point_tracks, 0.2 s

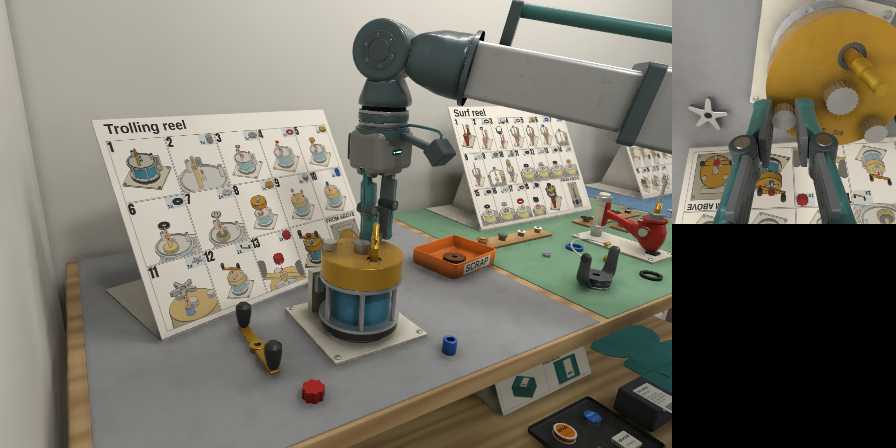R 55 7 620, -3 95 32, -72 20 -66, 16. Base. Camera 336, 3 -95 -32
0: (380.9, 140.2, 0.582)
1: (384.0, 225.5, 0.632)
2: (366.3, 231.0, 0.608)
base: (0.000, 0.000, 0.000)

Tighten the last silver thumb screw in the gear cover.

0: (380.9, 141.0, 0.582)
1: (385.7, 228.6, 0.623)
2: (364.7, 229.2, 0.618)
